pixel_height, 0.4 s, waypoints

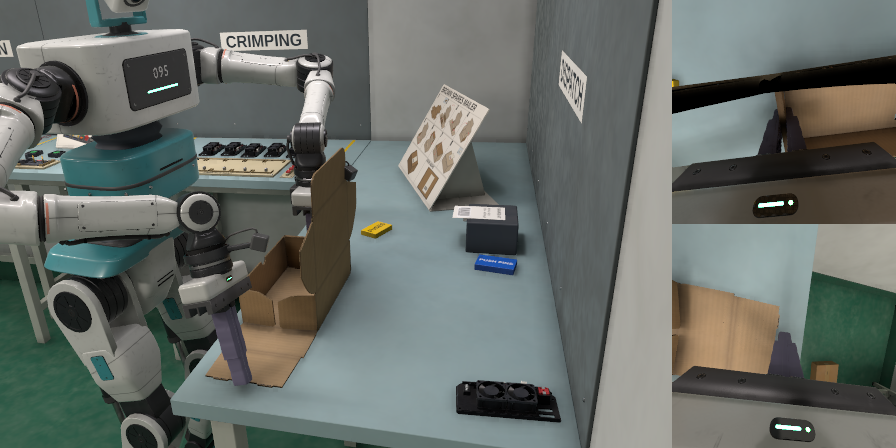R -172 540 719, 20 94 -26, -27 -21 -94, 0. L -66 529 1105, 0 100 0, -27 0 -96, 9. Base. Camera 564, -2 38 92, 100 5 0

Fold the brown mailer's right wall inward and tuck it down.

R243375017498500501500 L317259026500500500491 B500500500
